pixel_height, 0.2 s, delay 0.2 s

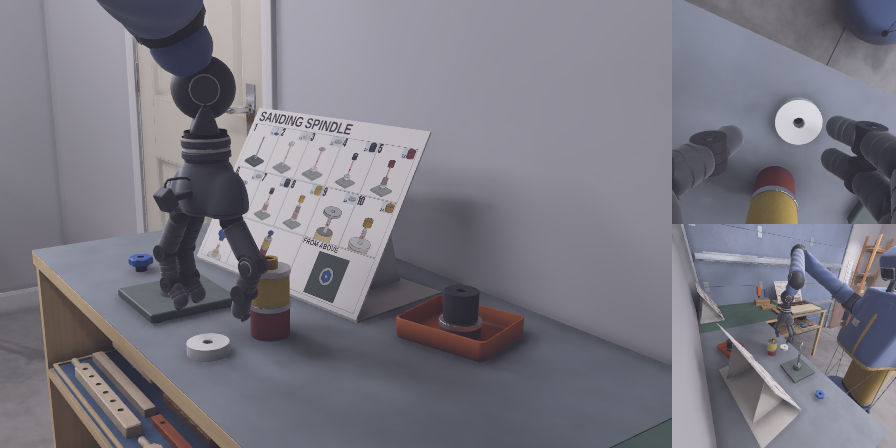R -154 342 928, 1 100 0, -81 1 58, 68, tips 0 -46 176, 15 45 178, -15 44 178. Base. Camera 425, 0 26 97, 100 -1 0

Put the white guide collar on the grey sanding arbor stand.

R203306066501499501499t500501500i500499500m500500500 B500500500
